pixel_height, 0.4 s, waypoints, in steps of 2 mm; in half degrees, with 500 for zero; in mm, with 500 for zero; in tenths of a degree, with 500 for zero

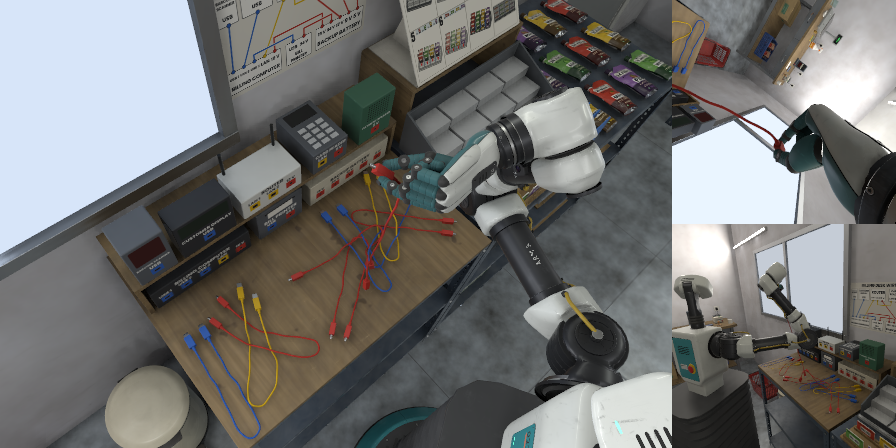R 97 539 395, -92 21 32, -28 23 -93, 1, tips 15 35 124, 16 57 126, 6 45 63, -10 43 56, -22 42 51. Base. Camera 1967, 4 86 51, 100 -5 0

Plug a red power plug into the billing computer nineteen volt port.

R355201713482476500499t502519493i503481492m500500501r500500500l501499500 B500500500
